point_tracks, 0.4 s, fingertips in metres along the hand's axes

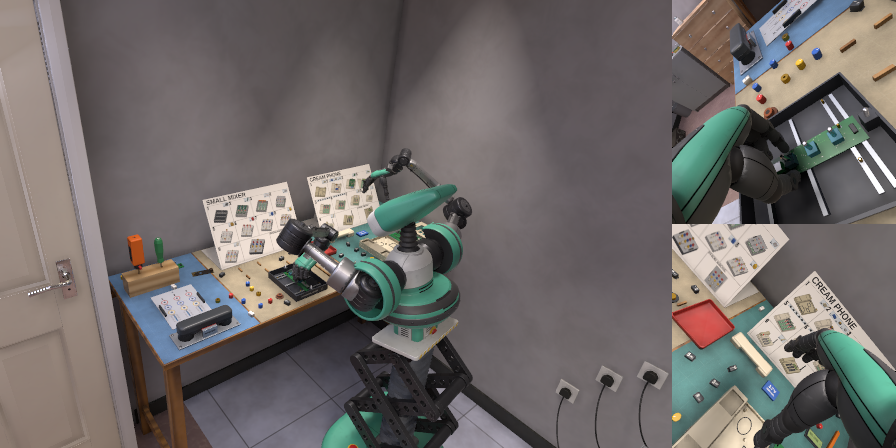R 177 -134 2006, -8 89 46, -84 -30 45, 96, tips 15 -12 123, 21 106 124, 4 106 125, -13 107 122, -28 104 102. L -142 221 1820, -13 88 46, 74 -22 64, 13, tips 15 -27 124, 15 -67 125, 6 -44 72, -10 -39 64, -22 -40 59. Base. Camera 1065, 8 -89 -45
0: (378.1, 167.6, 1.952)
1: (386.4, 196.6, 1.980)
2: (363.5, 189.5, 2.032)
3 thumb: (0.015, -0.012, 0.123)
4 index: (0.021, 0.106, 0.124)
5 middle: (0.004, 0.106, 0.125)
6 ring: (-0.013, 0.107, 0.122)
7 little: (-0.028, 0.104, 0.102)
10: (302.8, 252.6, 1.765)
11: (303.0, 276.5, 1.830)
12: (296.5, 279.0, 1.809)
13 thumb: (0.015, -0.027, 0.124)
14 index: (0.015, -0.067, 0.125)
15 middle: (0.006, -0.044, 0.072)
16 ring: (-0.010, -0.039, 0.064)
17 little: (-0.022, -0.040, 0.059)
base: (0.000, 0.000, 0.000)

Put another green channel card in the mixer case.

0: (378.1, 167.6, 1.951)
1: (386.4, 196.6, 1.980)
2: (363.5, 189.5, 2.032)
10: (310.6, 242.7, 1.767)
11: (311.4, 267.5, 1.830)
12: (304.0, 268.8, 1.815)
15 middle: (0.006, -0.044, 0.074)
16 ring: (-0.010, -0.040, 0.065)
17 little: (-0.021, -0.039, 0.060)
